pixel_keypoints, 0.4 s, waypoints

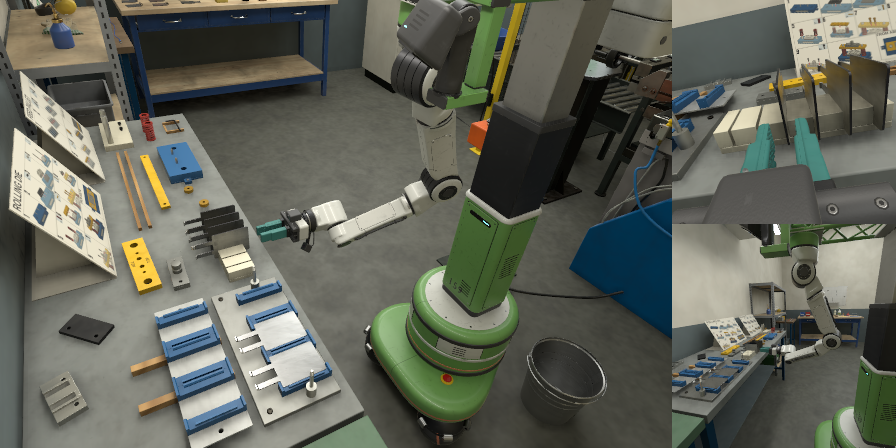R -207 27 1250, -88 25 -41, -47 -56 68, 23. Base. Camera 841, 5 -79 -61

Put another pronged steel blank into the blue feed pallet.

R451503485413527485408513485 B500500500
